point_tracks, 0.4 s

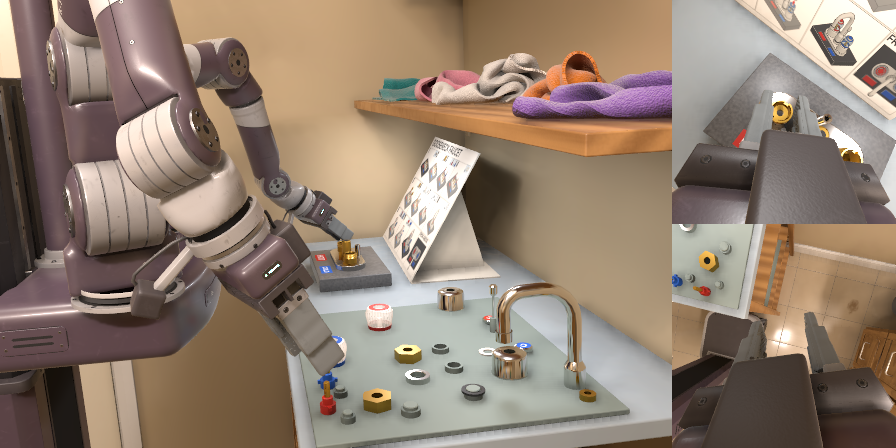R -23 113 616, 48 77 41, 50 14 -85, 46. L 14 23 1518, 66 51 55, 56 14 -81, 26. Base. Camera 423, -6 -98 -21
0: (239.7, 246.8, 0.567)
1: (294.0, 335.1, 0.644)
2: (327.3, 356.3, 0.588)
10: (305.0, 205.5, 1.452)
11: (347.0, 234.8, 1.499)
12: (335.5, 231.7, 1.536)
base: (0.000, 0.000, 0.000)

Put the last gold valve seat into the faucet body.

0: (203.3, 240.5, 0.592)
1: (241.5, 349.6, 0.647)
2: (259.4, 366.2, 0.596)
10: (298.4, 184.4, 1.447)
11: (334.3, 217.8, 1.507)
12: (321.3, 213.8, 1.540)
